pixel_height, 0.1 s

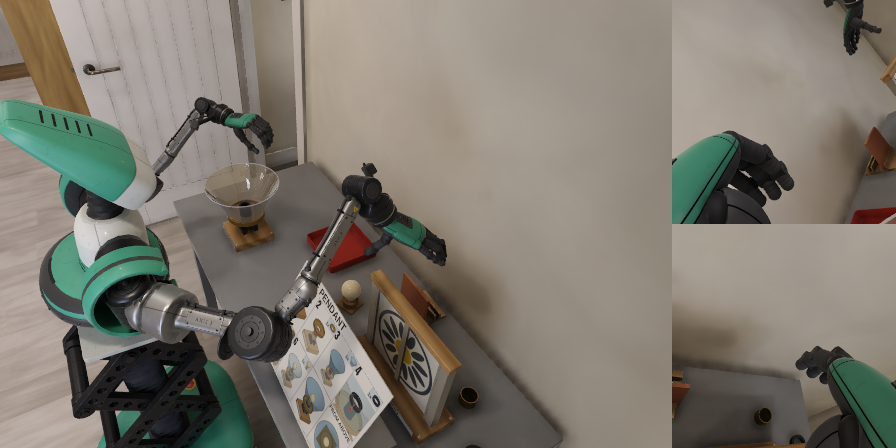R 164 737 727, 0 100 1, 100 0 -3, 96, tips 15 -33 110, 21 125 111, 4 126 112, -13 127 108, -29 119 90. L -220 804 1264, 57 77 -27, -70 63 33, 35, tips 15 -22 124, 21 -72 125, 4 -72 125, -12 -72 121, -28 -75 109. Base. Camera 1141, 1 66 75, 100 -2 0

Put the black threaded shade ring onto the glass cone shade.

R403257403500500500500t499500499i500500500m500501500r500500500l499502497 L260147338500500500499t500501500m500500500r500500500 B500464517
